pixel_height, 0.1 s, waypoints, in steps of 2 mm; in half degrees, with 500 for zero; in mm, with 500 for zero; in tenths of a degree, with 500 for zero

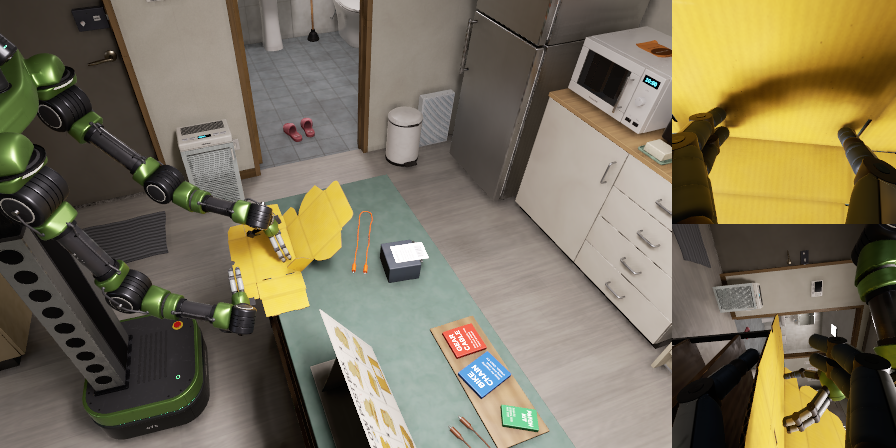R -362 1202 995, -29 0 96, 0 -100 0, 54, tips 0 -36 145, 12 35 147, -12 35 146. L -220 1205 1156, 29 96 7, -28 2 96, 122, tips 0 70 146, 12 -70 146, -12 -69 147. Base. Camera 2064, -1 69 72, 100 2 0

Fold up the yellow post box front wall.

R235277431500500500501t500501500i500500499m500500500 L281246422502499500500t500500500i500501501m500500500 B500500499
